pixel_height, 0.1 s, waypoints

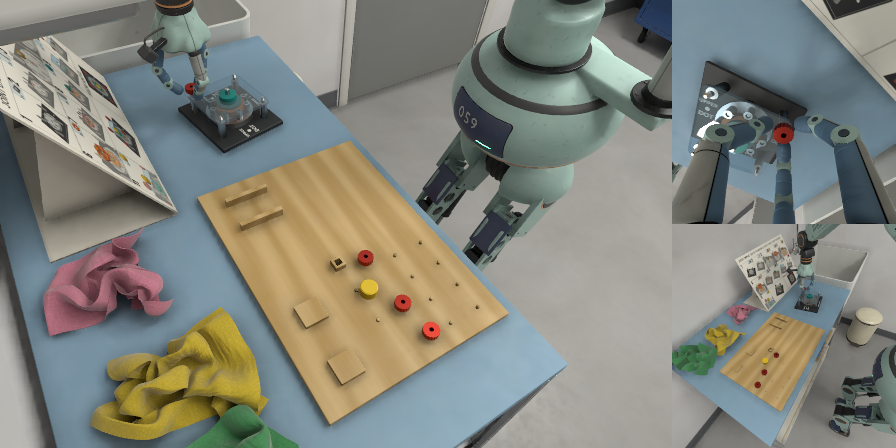R -234 540 760, 0 100 1, -63 0 77, 29, tips 0 -23 147, 19 11 146, -19 11 147. Base. Camera 606, 4 77 64, 100 -6 0

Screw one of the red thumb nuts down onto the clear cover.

R190085067500389499501t500500500i499499500m501499500 B500500500
